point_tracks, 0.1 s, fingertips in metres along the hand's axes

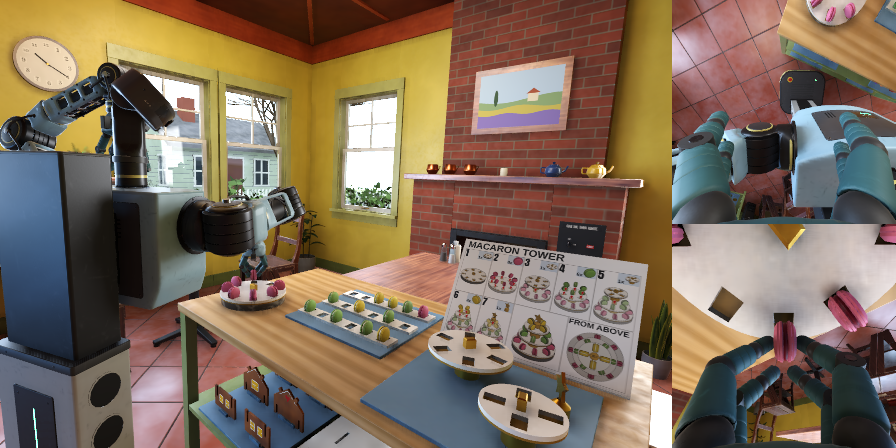R -310 177 1336, -10 88 46, -98 0 -22, 19, tips 19 -17 131, 19 19 131, -19 11 130, -19 -12 130. L -566 -154 937, -3 99 14, 94 7 -34, 112, tips 19 66 131, 19 -66 131, -19 -66 131, -19 66 131. Base. Camera 451, 3 -99 -14
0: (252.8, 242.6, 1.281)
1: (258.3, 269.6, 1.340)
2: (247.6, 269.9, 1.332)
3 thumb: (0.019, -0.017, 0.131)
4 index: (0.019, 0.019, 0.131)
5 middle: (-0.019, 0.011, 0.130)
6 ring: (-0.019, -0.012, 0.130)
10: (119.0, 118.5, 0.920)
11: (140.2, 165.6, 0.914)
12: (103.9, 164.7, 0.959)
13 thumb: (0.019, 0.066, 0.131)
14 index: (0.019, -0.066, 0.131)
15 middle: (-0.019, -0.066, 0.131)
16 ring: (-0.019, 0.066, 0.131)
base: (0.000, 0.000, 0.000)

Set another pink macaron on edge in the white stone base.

0: (253.3, 246.2, 1.284)
1: (256.5, 273.1, 1.341)
2: (250.0, 273.3, 1.336)
3 thumb: (0.019, -0.013, 0.130)
4 index: (0.019, 0.011, 0.128)
5 middle: (-0.019, 0.008, 0.129)
6 ring: (-0.019, -0.009, 0.129)
10: (119.0, 118.6, 0.920)
11: (140.2, 165.7, 0.915)
12: (103.9, 164.7, 0.959)
